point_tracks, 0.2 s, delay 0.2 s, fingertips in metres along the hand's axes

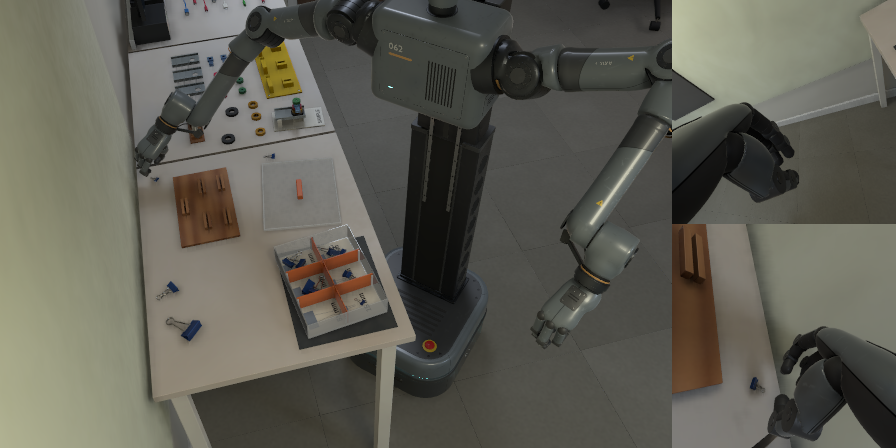R -557 -171 1980, -32 52 80, -55 58 -60, 14, tips 17 25 108, 26 67 109, 6 44 75, -13 40 66. L 421 214 1304, 2 66 75, 75 -51 43, 15, tips 17 -31 123, 25 -63 125, 6 -63 125, -13 -41 67. Base. Camera 1383, -3 -67 -74
0: (154.0, 141.8, 1.884)
1: (154.1, 163.4, 1.990)
2: (146.1, 169.3, 1.970)
3 thumb: (0.017, 0.025, 0.108)
4 index: (0.026, 0.067, 0.109)
5 middle: (0.006, 0.044, 0.075)
6 ring: (-0.013, 0.040, 0.066)
10: (561.2, 296.0, 1.213)
11: (552.3, 325.8, 1.311)
12: (541.5, 336.0, 1.296)
13 thumb: (0.017, -0.031, 0.123)
14 index: (0.025, -0.063, 0.125)
15 middle: (0.006, -0.063, 0.125)
16 ring: (-0.013, -0.041, 0.067)
base: (0.000, 0.000, 0.000)

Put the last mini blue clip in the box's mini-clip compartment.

0: (157.7, 154.5, 1.908)
1: (157.4, 175.2, 2.013)
2: (150.0, 180.7, 1.994)
3 thumb: (0.017, 0.026, 0.107)
4 index: (0.026, 0.066, 0.108)
5 middle: (0.006, 0.044, 0.074)
10: (561.1, 296.1, 1.213)
11: (552.3, 325.9, 1.311)
12: (541.4, 336.2, 1.296)
